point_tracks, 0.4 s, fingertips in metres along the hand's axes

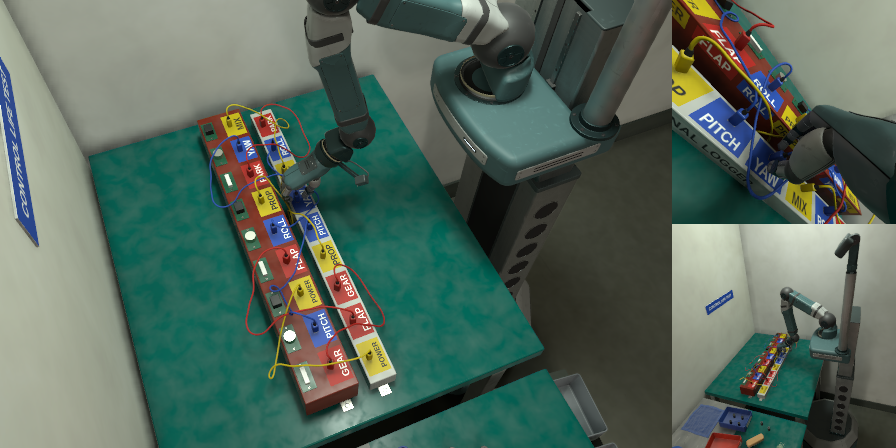R -88 -64 1441, -15 43 89, -93 24 -27, 11, tips 15 29 124, 16 65 125, 6 44 70. Base. Camera 1226, 0 -55 -83
0: (302.0, 168.5, 1.334)
1: (302.9, 193.5, 1.445)
2: (290.0, 196.6, 1.437)
3 thumb: (0.015, 0.029, 0.124)
4 index: (0.016, 0.065, 0.125)
5 middle: (0.006, 0.044, 0.070)
base: (0.000, 0.000, 0.000)

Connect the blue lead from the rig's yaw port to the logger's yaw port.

0: (301.9, 167.5, 1.331)
1: (303.6, 192.4, 1.442)
2: (289.1, 195.9, 1.433)
3 thumb: (0.015, 0.026, 0.124)
4 index: (0.015, 0.068, 0.125)
5 middle: (0.006, 0.044, 0.078)
